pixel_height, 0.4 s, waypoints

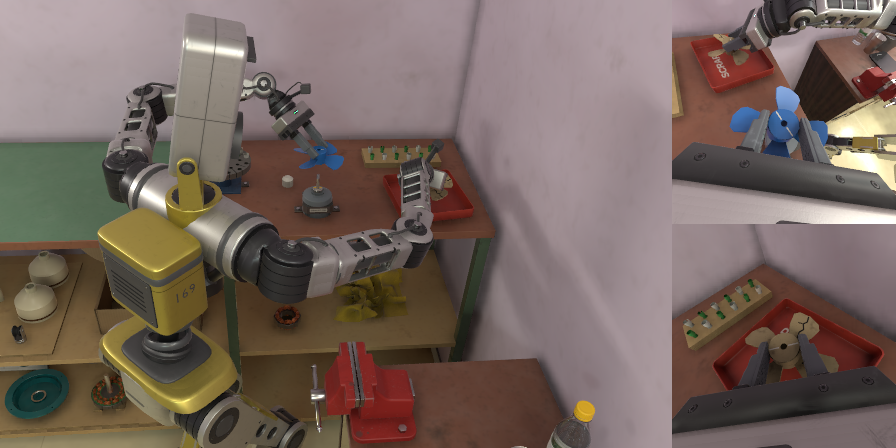R 298 934 1436, 34 57 75, 91 1 -42, 40. L -9 831 1396, 68 64 -36, -46 0 -89, 41. Base. Camera 1006, 3 61 79, 100 -5 0

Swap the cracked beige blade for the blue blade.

R429178073500500500490 L317158158500518500460 B500500501
